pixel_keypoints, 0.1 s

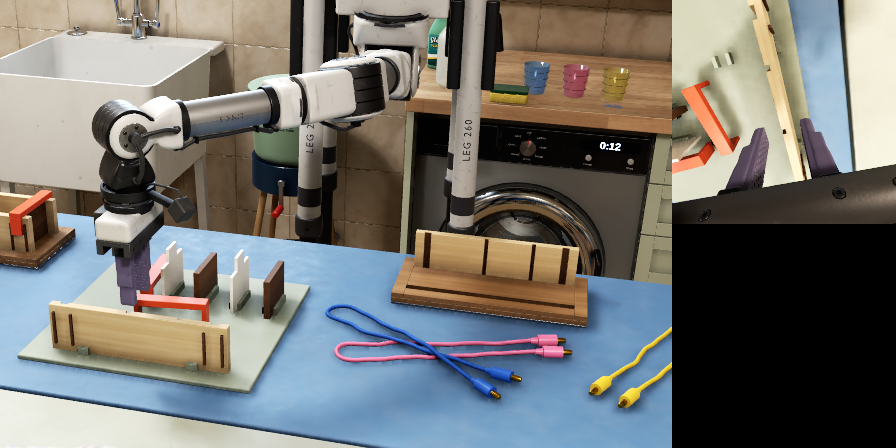R -270 87 1317, -2 92 40, -23 38 -89, 34. Base. Camera 721, 2 -92 -39

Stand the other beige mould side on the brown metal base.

R294483502308593502292619501 B500500500
